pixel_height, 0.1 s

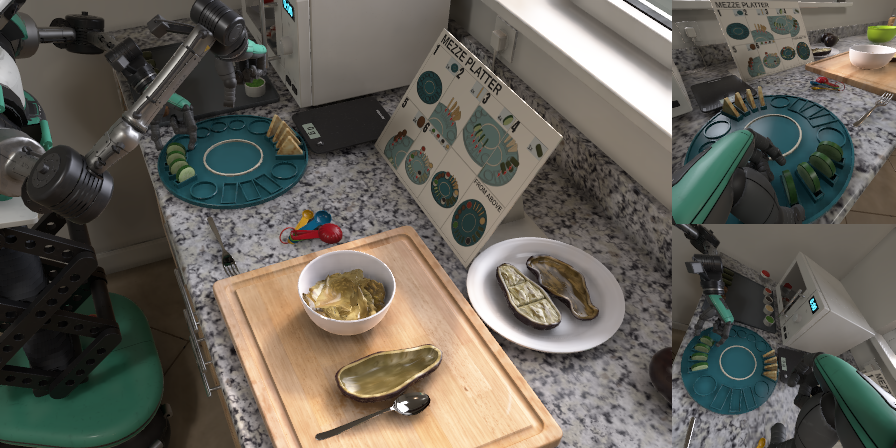R -178 683 1087, 0 100 0, 12 0 99, 29, tips 16 16 107, 16 78 108, 6 43 75, -10 41 66, -21 39 59. L -354 928 1279, 2 83 -56, -100 1 -2, 35, tips 15 -13 124, 15 -81 126, 7 -44 74, -10 -40 66, -22 -39 59. Base. Camera 973, 0 67 74, 100 0 0

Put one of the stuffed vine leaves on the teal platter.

R235094290500500500499t500501500m500500500r500500499l500500500 L172126076500506499501t500500500i500500500m500500500r500500500l501500501 B500500500
